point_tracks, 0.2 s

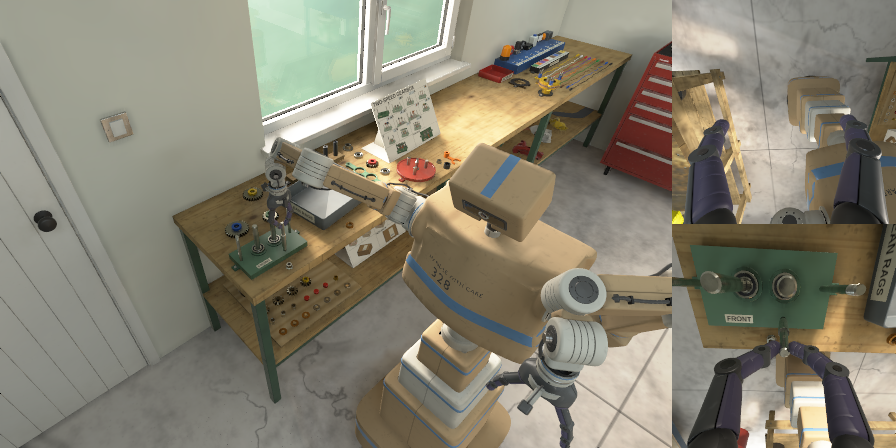R -191 0 1501, 1 74 67, 73 -46 50, 7, tips 0 -12 145, 0 12 146. L 356 352 789, 0 75 66, -68 -49 55, 126, tips 0 75 146, 0 -74 147. Base. Camera 1151, 0 -75 -66
0: (277.9, 196.3, 1.420)
1: (278.1, 224.6, 1.494)
2: (284.1, 221.2, 1.507)
3: (0.000, -0.012, 0.145)
4: (0.000, 0.012, 0.146)
10: (547.6, 379.0, 0.709)
11: (491.4, 384.1, 0.829)
12: (564.2, 441.6, 0.749)
13: (0.000, 0.075, 0.146)
14: (0.000, -0.074, 0.147)
base: (0.000, 0.000, 0.000)

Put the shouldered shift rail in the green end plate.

0: (277.9, 198.2, 1.426)
1: (278.9, 225.9, 1.501)
2: (283.4, 223.3, 1.511)
3: (0.000, -0.002, 0.141)
4: (0.000, -0.003, 0.140)
10: (547.6, 378.9, 0.710)
11: (491.4, 384.1, 0.829)
12: (564.1, 441.5, 0.749)
